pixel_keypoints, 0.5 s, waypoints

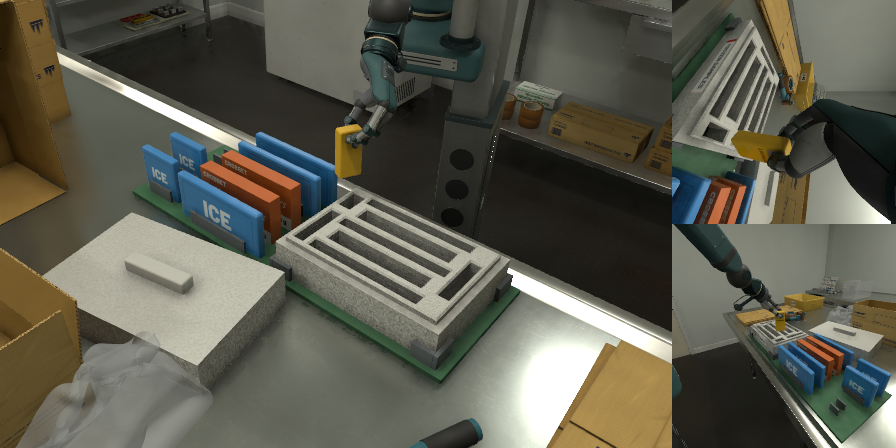R 28 -153 1075, -61 76 25, 40 56 -73, 19, tips 15 29 124, 21 62 125, 4 63 124. Base. Camera 745, 2 -80 -60

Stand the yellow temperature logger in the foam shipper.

R559283500512362496518372505t502521492i499485494m500494498 B569504573
